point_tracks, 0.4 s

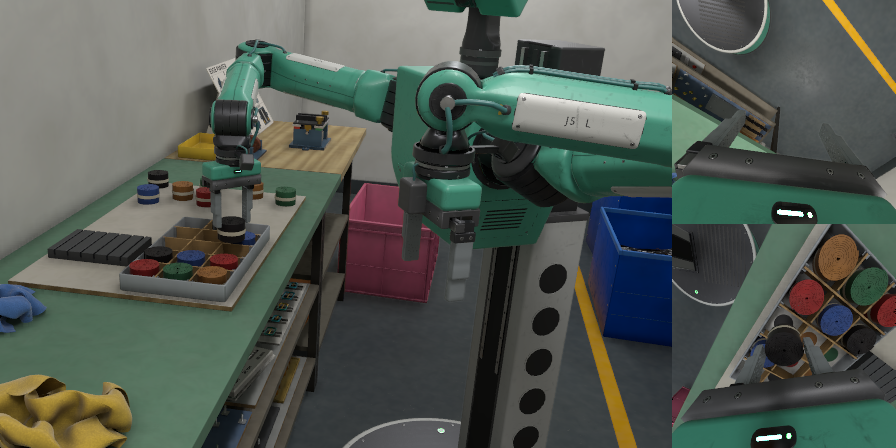R -214 -11 1425, -5 94 33, -80 16 -57, 56. L 115 55 835, -5 94 34, 32 34 -89, 110. Base. Camera 594, 5 -94 -34
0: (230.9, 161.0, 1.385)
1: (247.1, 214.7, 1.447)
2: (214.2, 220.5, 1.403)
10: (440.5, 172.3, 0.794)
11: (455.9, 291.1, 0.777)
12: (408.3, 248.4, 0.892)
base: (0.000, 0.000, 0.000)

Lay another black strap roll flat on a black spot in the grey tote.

0: (232.3, 164.3, 1.381)
1: (246.4, 218.5, 1.440)
2: (217.8, 223.6, 1.402)
10: (440.6, 172.1, 0.794)
11: (456.0, 290.8, 0.777)
12: (408.3, 248.3, 0.893)
